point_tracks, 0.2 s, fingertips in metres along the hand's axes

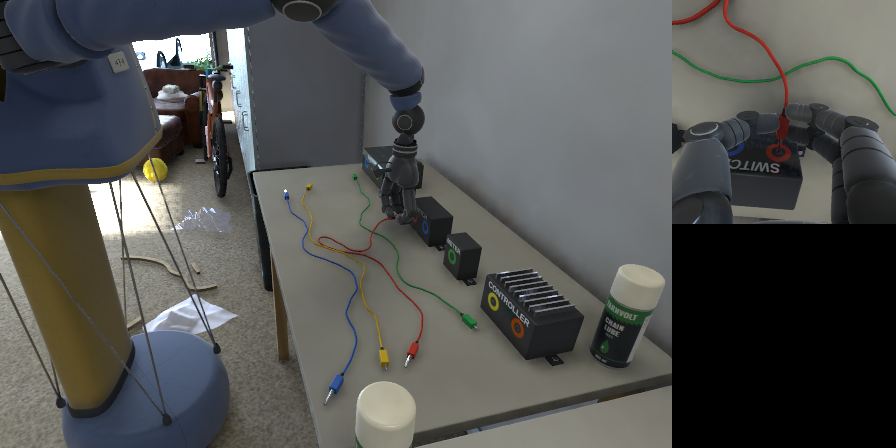R 161 -13 1160, -3 89 46, -32 -45 83, 5, tips 0 -16 158, 15 11 160, -15 13 160. Base. Camera 571, 1 -88 -47
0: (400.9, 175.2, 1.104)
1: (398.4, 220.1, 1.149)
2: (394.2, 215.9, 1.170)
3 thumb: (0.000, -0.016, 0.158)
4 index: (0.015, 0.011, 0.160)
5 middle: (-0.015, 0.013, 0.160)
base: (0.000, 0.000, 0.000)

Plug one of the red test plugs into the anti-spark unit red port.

0: (401.3, 175.2, 1.105)
1: (398.3, 219.7, 1.152)
2: (394.9, 216.3, 1.169)
3 thumb: (0.000, 0.001, 0.147)
4 index: (0.015, -0.003, 0.152)
5 middle: (-0.015, -0.003, 0.152)
